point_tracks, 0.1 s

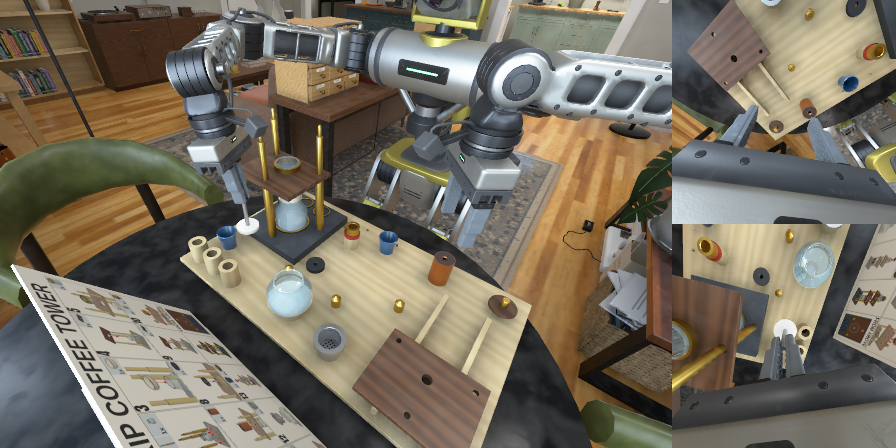R -176 -54 572, 13 79 60, -20 62 -76, 6. L 185 -4 472, -3 77 64, -3 -64 77, 70. Base. Camera 1296, 4 -77 -64
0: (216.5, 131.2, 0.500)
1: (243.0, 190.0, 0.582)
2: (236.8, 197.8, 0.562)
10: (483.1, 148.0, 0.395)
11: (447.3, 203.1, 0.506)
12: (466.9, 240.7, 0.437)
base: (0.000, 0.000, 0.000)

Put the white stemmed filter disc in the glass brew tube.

0: (223.1, 95.4, 0.464)
1: (249.7, 164.6, 0.543)
2: (244.2, 170.1, 0.528)
10: (483.3, 148.0, 0.395)
11: (447.4, 203.1, 0.506)
12: (467.1, 240.7, 0.437)
